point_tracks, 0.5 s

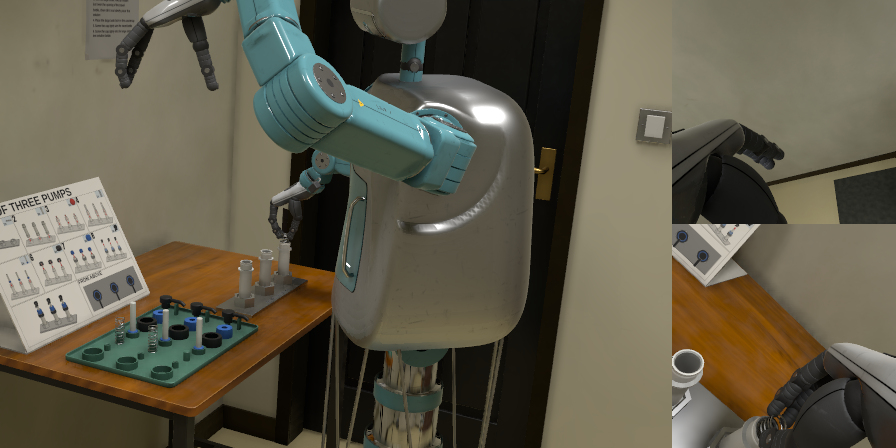R -128 24 2293, -6 97 25, -92 -15 37, 12, tips 15 32 124, 22 58 125, 4 59 125. L -232 -200 1286, -7 96 26, 99 4 12, 96, tips 15 12 123, 21 -106 124, 4 -106 125. Base. Camera 761, 7 -96 -26
0: (285.6, 185.3, 2.263)
1: (289.3, 233.6, 2.287)
2: (277.8, 231.7, 2.298)
3: (0.015, 0.032, 0.124)
4: (0.022, 0.058, 0.125)
5: (0.004, 0.059, 0.125)
10: (170.2, -9.7, 1.255)
11: (210.5, 81.3, 1.293)
12: (125.9, 76.7, 1.279)
13: (0.015, 0.012, 0.123)
14: (0.021, -0.106, 0.124)
15: (0.004, -0.106, 0.125)
base: (0.000, 0.000, 0.000)

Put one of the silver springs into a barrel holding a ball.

0: (285.8, 187.3, 2.264)
1: (287.4, 235.1, 2.291)
2: (280.1, 233.9, 2.298)
3: (0.015, 0.033, 0.124)
4: (0.022, 0.056, 0.125)
5: (0.004, 0.058, 0.125)
10: (170.2, -9.8, 1.255)
11: (210.4, 81.3, 1.293)
12: (125.9, 76.6, 1.279)
